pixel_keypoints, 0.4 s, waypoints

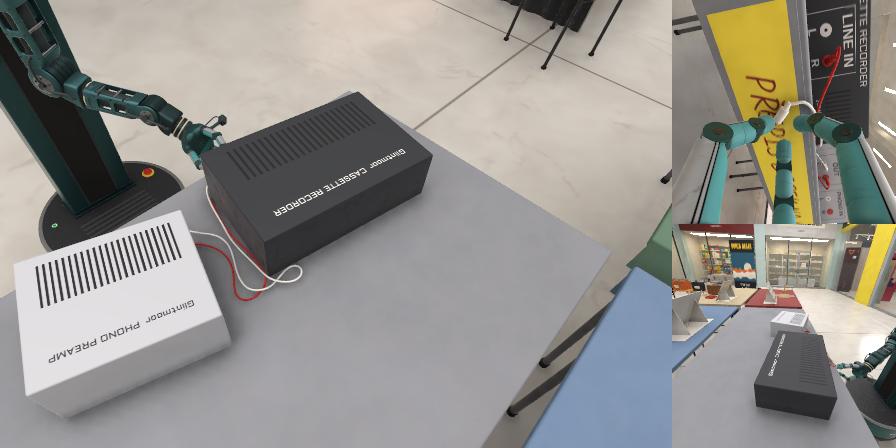R -289 -163 1127, 73 56 -39, -40 -12 -91, 25, tips 0 -21 152, 18 10 152, -18 10 152. Base. Camera 1563, 6 -61 -79

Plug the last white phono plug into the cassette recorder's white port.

R368380493402418495389410489t500501500i499500500m500500500 B500500500
